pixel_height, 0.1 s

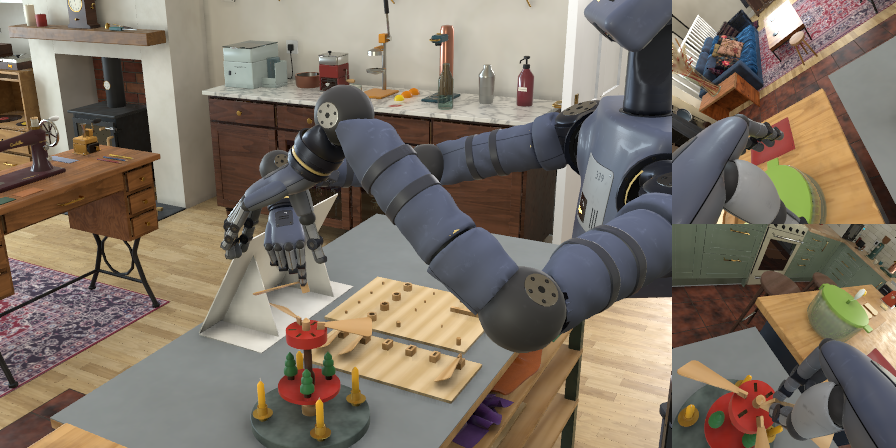R -84 628 1409, 14 99 -4, 1 -5 -100, 0, tips 15 37 124, 16 52 126, 6 45 63, -10 42 56, -22 42 51. L -89 409 1011, 0 100 0, 94 0 -35, 96, tips 15 12 123, 21 -106 124, 4 -106 125, -13 -107 122, -28 -104 102. Base. Camera 930, -1 35 94, 100 3 0

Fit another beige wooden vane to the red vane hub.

R288294278500510500500t501509497i501491497m500500500r500500500l500500500 L278249521 B500500500
